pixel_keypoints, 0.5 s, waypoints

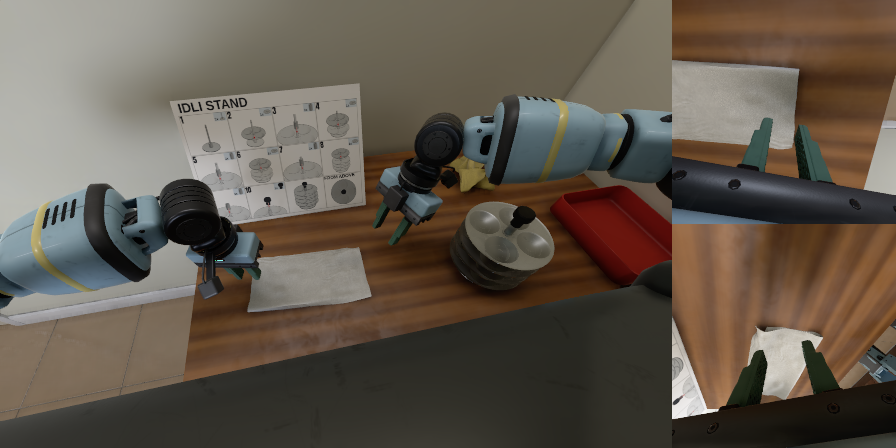R 105 14 549, -28 71 64, 58 66 -48, 41. L -181 100 538, 11 56 82, -99 1 13, 27. Base. Camera 562, 0 -60 -80

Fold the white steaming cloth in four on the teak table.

R576439500 L395543570407585550426582562
